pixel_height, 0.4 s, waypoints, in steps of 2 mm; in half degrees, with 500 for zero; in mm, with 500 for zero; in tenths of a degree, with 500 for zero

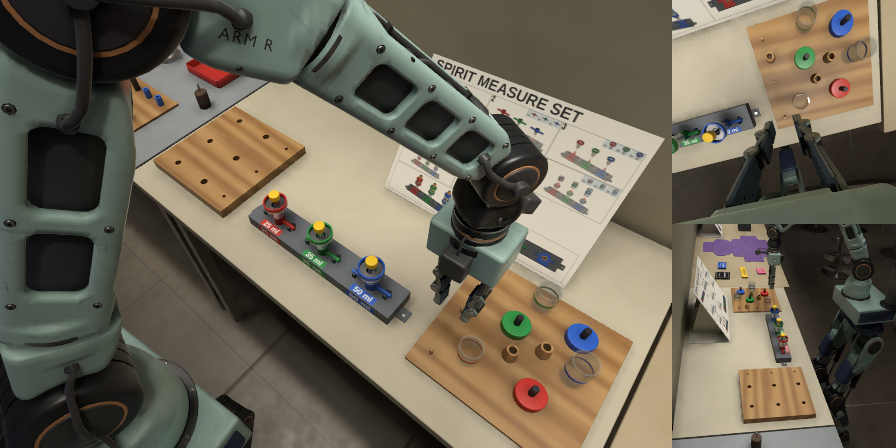R 139 576 302, 1 100 0, 74 -1 -67, 33. Base. Camera 1587, -5 78 62, 100 6 0

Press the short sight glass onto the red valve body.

R458304501500500500522 B500501500
